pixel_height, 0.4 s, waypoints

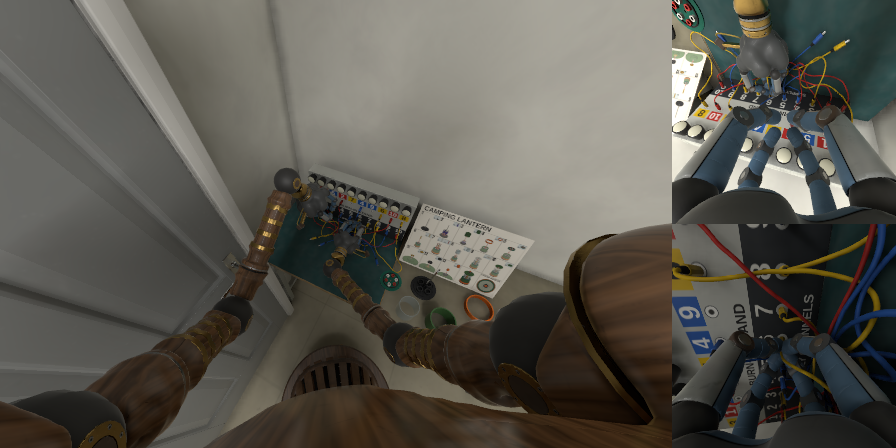R 105 921 654, 42 12 90, -67 70 22, 0, tips 0 -14 176, 9 -2 173, 0 5 176, -10 1 174. L -35 729 589, 40 87 29, -82 48 -31, 20, tips 0 20 179, 20 0 179, 0 -20 179, -20 0 179. Base. Head -10 54. Camera 983, 0 81 58, 100 0 0

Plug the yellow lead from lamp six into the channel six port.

R355224062500501500500t500524483i471502476m500465469r530500475 L327210253500500500499t500501500i500500500m500500500r500500500 B501499499 E500500
